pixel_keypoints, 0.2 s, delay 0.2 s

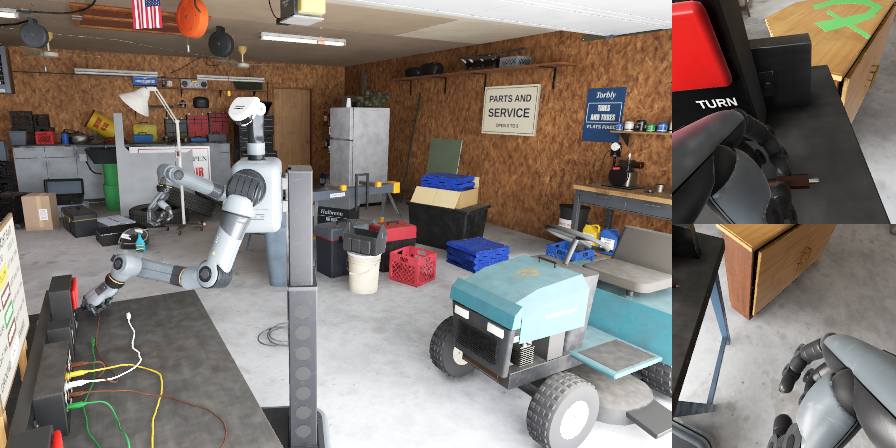R -739 -3 1979, 42 91 4, -91 42 3, 11, tips 17 27 107, 26 65 109, 6 44 75, -13 40 67. L -861 311 1666, -23 76 61, 71 -29 64, 0, tips 16 -34 107, 25 -56 108, 6 -44 65, -13 -41 58. Base. Camera 1597, 1 -97 -24

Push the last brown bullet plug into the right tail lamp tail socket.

R316460500t499500500m500500500r500500500 L269572488271603490264609483t502494498i500506498m500500499r500499499 B500500500
